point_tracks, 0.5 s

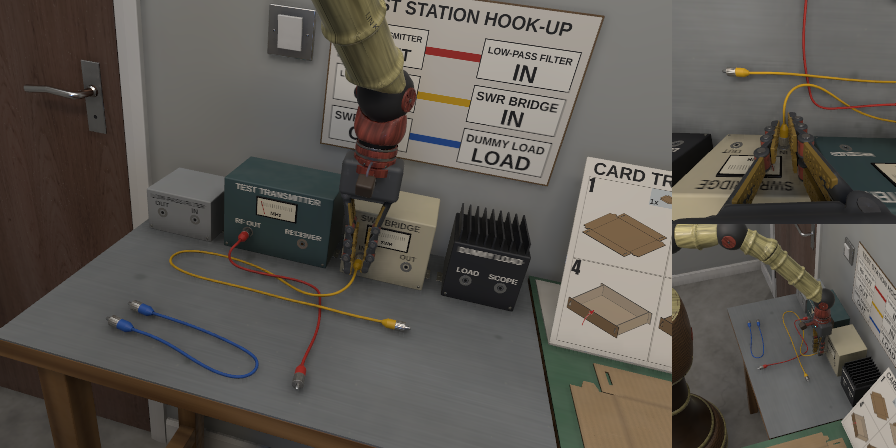R 37 59 839, -12 88 45, -98 -18 9, 13. Camera 495, 11 -88 -46
0: (368.0, 193.1, 0.785)
1: (367.0, 260.3, 0.838)
2: (347.4, 256.6, 0.841)

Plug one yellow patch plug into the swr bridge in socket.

0: (368.3, 191.7, 0.788)
1: (364.0, 257.5, 0.843)
2: (352.0, 255.2, 0.845)
